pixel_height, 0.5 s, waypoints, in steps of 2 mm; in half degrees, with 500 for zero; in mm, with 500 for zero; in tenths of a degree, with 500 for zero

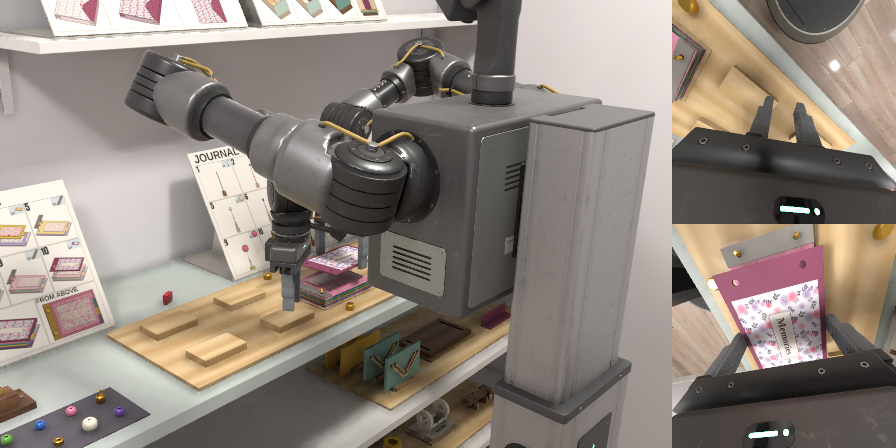R 19 566 1468, 0 100 0, -74 0 67, 109. L -73 563 1232, 0 100 0, -21 0 -98, 29. Base. Camera 1466, 0 32 95, 100 -1 0

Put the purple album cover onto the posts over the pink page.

R331264443507500502491 L290299451 B500500500
